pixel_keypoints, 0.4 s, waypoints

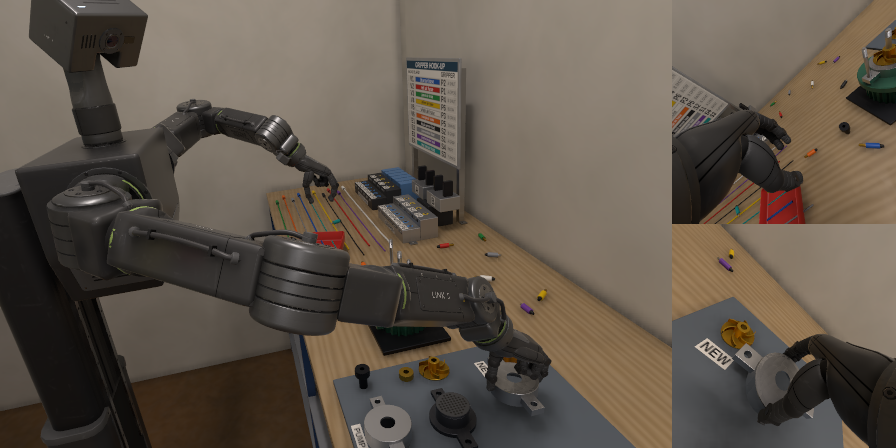R 295 258 745, 9 93 37, 97 -16 18, 69, tips 13 -1 105, 20 80 106, 6 80 105, -9 36 47, -18 35 42. L -38 -67 1157, 9 92 37, -97 17 -17, 38, tips 12 -14 104, 20 -65 106, 6 -65 106, -9 -34 55, -18 -33 50. Base. Camera 604, -9 -92 -37

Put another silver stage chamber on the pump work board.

R679662515655758516694743512t502529499i499486501m500486499r500500500l500500500 L479392500471462499496457501t500500500i500499500r500500499l499500499 B500500500
